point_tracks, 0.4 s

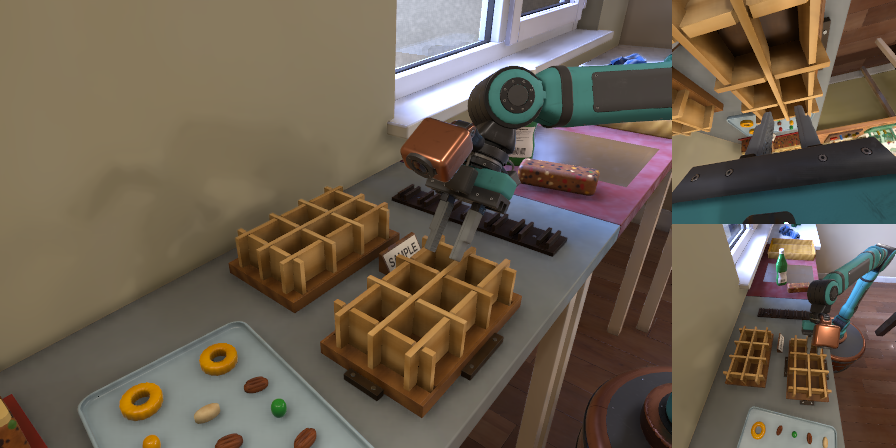R 156 34 705, -37 93 2, 74 31 -60, 30. Camera 1488, -4 -87 -50
0: (475.7, 168.4, 0.702)
1: (429.0, 240.6, 0.720)
2: (459.4, 252.6, 0.690)

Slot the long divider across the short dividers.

0: (508.5, 138.7, 0.709)
1: (461.4, 210.9, 0.727)
2: (492.9, 221.4, 0.697)
